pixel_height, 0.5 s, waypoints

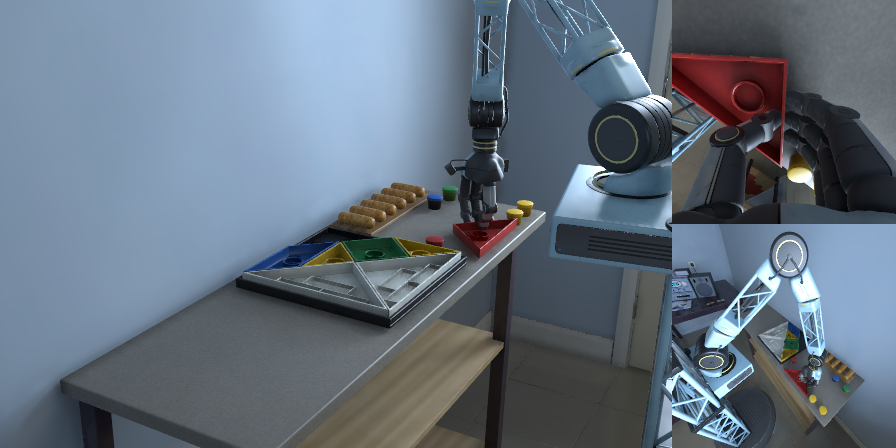R 371 771 2106, 1 100 -3, -24 4 97, 1, tips 0 -14 177, 30 10 179, 0 10 179, -30 11 178. Camera 805, 0 35 94, 100 0 0

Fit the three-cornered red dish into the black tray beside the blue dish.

R481203074500500500499t500527485i500485493m500484492r500486494
